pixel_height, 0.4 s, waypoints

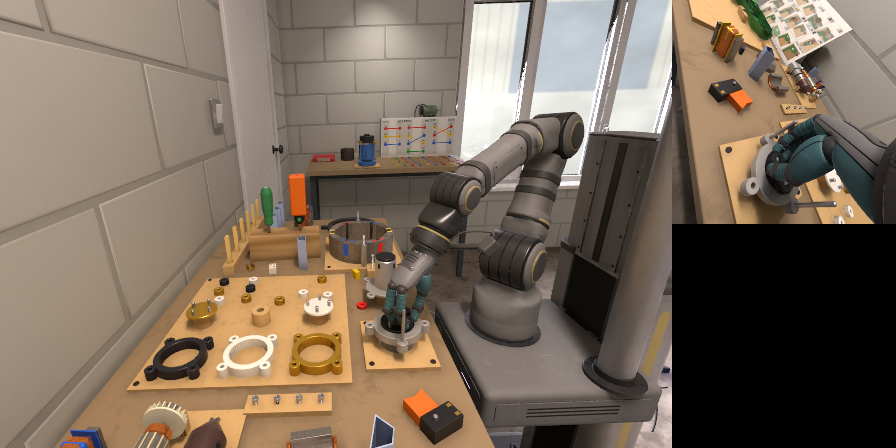R 106 326 460, 0 100 0, -85 0 -53, 13, tips 13 26 104, 20 52 105, 5 51 106. Base. Camera 383, -1 33 94, 100 3 0

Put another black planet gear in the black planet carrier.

R407317057500500500506t500497500i500503500m500503500 B500500500
